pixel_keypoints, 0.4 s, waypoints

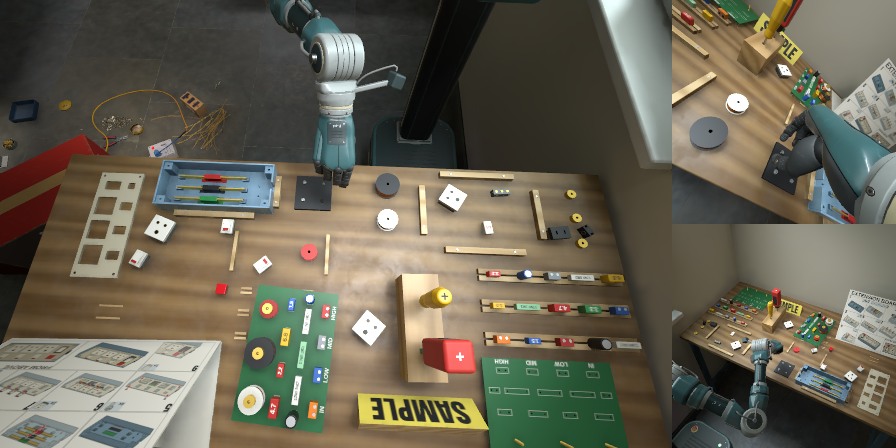R 13 -104 647, -1 35 94, -1 94 -35, 12, tips 15 28 125, 15 66 126, 6 43 74, -10 40 66, -22 39 59. Base. Camera 667, 1 -33 -95

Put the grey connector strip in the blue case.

R589377500572415502574439499t500500500i500500500m500500500r500499500l500500500 B500500500
